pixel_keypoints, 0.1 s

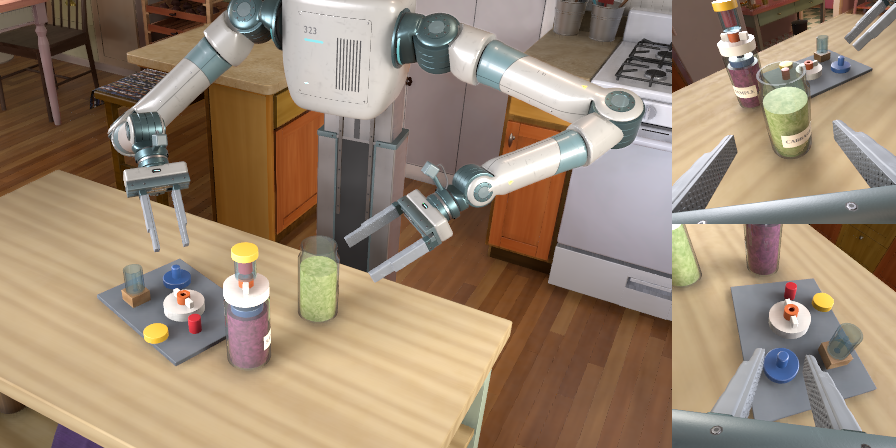R -340 38 1489, 26 94 -24, -92 17 -35, 48. L 54 63 1406, -84 53 -4, -35 -49 80, 118. Base. Camera 887, 3 -86 -51

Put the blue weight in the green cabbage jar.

R323446500 L572503499509525502532581501 B500500500
